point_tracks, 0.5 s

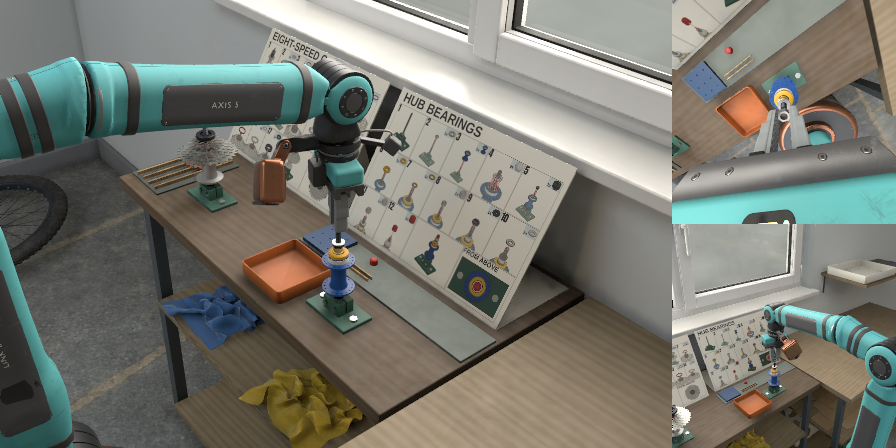R 4 -6 1273, 1 84 54, 31 51 -80, 16. Camera 873, 0 -84 -54
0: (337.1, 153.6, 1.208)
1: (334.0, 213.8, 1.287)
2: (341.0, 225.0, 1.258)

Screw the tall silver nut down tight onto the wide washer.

0: (337.3, 161.5, 1.214)
1: (335.7, 223.3, 1.287)
2: (339.6, 229.6, 1.271)
